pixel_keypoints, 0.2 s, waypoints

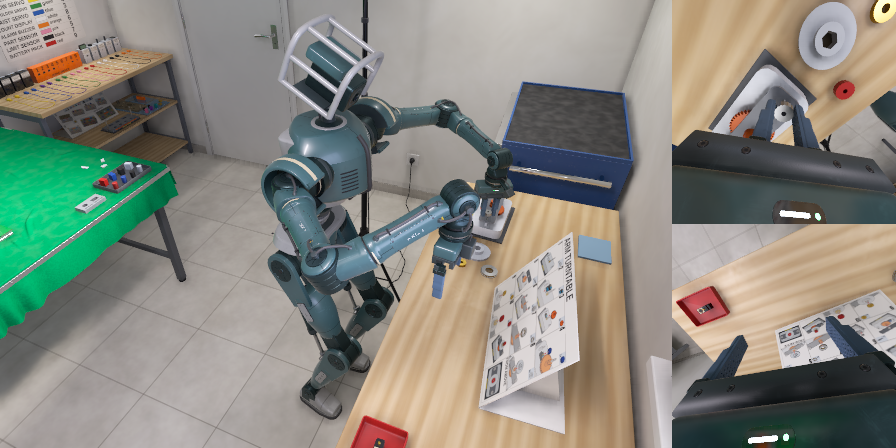R 248 115 1012, 3 79 61, 51 -54 67, 110. L 520 -40 1551, 4 78 62, -100 4 1, 25. Base. Camera 1037, -3 -79 -61

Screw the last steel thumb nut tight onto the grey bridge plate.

L656440501645484501655484501 B500500500
